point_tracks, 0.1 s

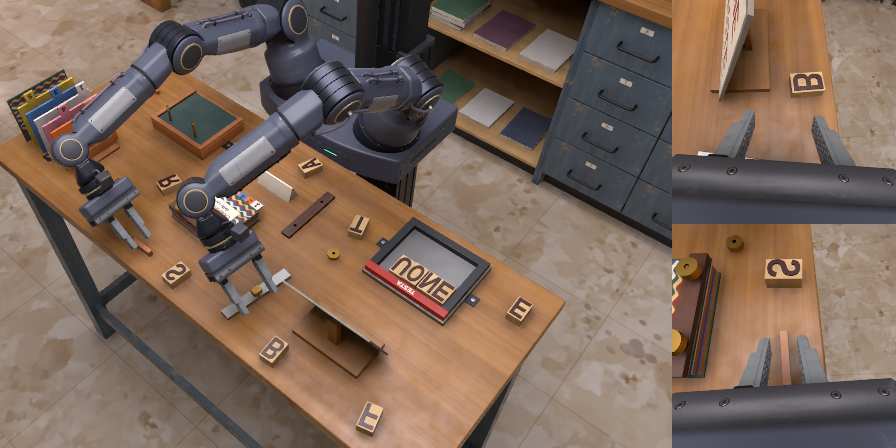R -416 30 1407, 53 79 31, -62 61 -50, 28. L -150 140 1271, 46 84 28, -72 54 -44, 61. Base. Camera 1143, 0 -64 -77
0: (101.2, 191.2, 1.370)
1: (146.0, 230.2, 1.419)
2: (128.7, 244.1, 1.395)
10: (224.1, 243.9, 1.238)
11: (239.6, 309.1, 1.253)
12: (272.2, 284.2, 1.289)
base: (0.000, 0.000, 0.000)

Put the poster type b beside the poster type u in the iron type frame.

0: (101.3, 191.7, 1.370)
1: (146.1, 230.6, 1.419)
2: (128.8, 244.6, 1.395)
10: (224.1, 271.4, 1.206)
11: (245.4, 336.4, 1.223)
12: (275.2, 307.4, 1.263)
